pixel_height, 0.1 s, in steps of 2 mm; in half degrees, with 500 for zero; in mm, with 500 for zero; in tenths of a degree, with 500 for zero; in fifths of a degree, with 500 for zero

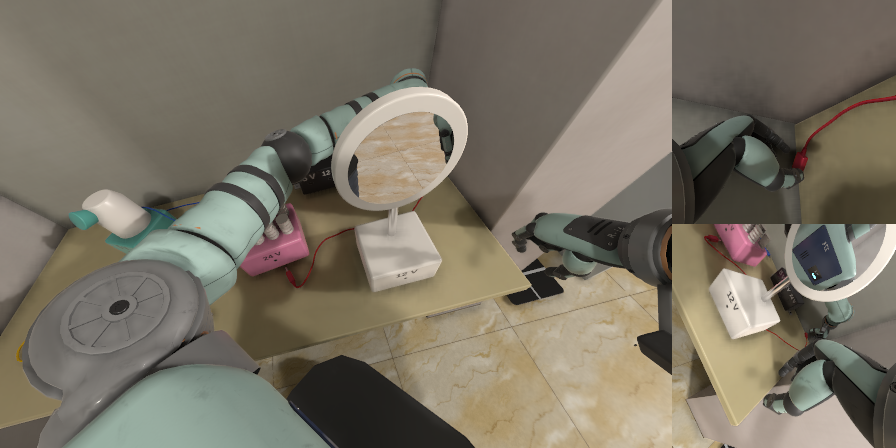R 232 315 141, 18 98 9, -46 0 89, 18, tips 12 18 105, 13 60 105, 5 37 63. L 140 410 589, -26 94 21, -64 -1 -77, 15, tips 13 -20 104, 13 -59 106, 5 -37 62. Base. Head 35 42. Camera 1247, -12 80 58, 99 15 0

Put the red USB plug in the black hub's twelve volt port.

R536257466t500500500i500500500m500500500 L403137418500500500501t500500500i500500500m500500500 B500500500 E500500
